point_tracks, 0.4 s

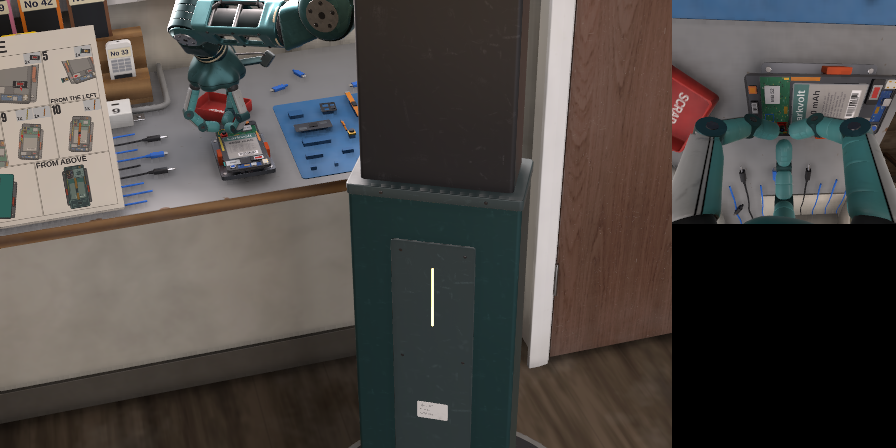R -197 -166 1976, 7 85 52, -27 52 -81, 14, tips 0 -15 136, 13 8 137, -13 8 137. Base. Camera 979, -5 -83 -55
0: (214.7, 66.0, 1.914)
1: (226.7, 124.6, 1.990)
2: (220.0, 133.1, 1.962)
3: (0.000, -0.015, 0.136)
4: (0.013, 0.008, 0.137)
5: (-0.013, 0.008, 0.137)
base: (0.000, 0.000, 0.000)

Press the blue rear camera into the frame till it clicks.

0: (229.0, 65.2, 1.912)
1: (242.7, 124.4, 1.985)
2: (225.8, 129.4, 1.972)
3: (0.000, -0.014, 0.136)
5: (-0.014, 0.008, 0.137)
